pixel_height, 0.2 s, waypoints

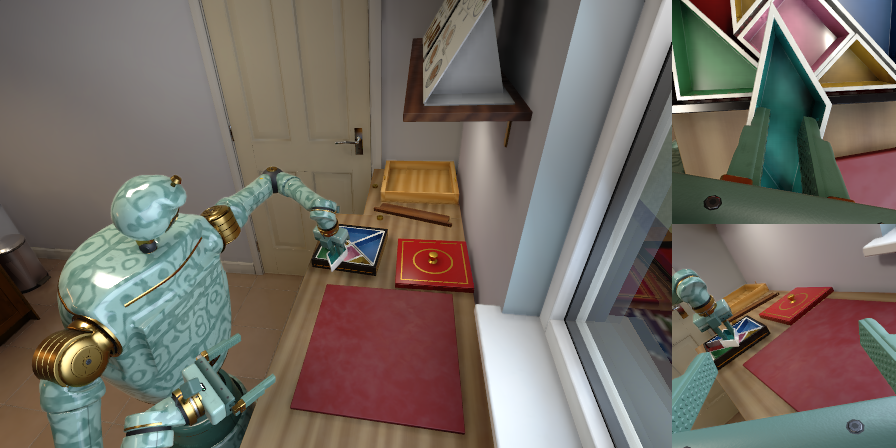R -218 645 483, 71 7 71, 68 20 -70, 110. L -53 811 1030, 14 97 21, 85 -1 -53, 23. Base. Camera 903, -4 56 83, 100 7 0

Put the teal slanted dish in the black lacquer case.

R251359258500500500500 L334244088501490500503 B500500500
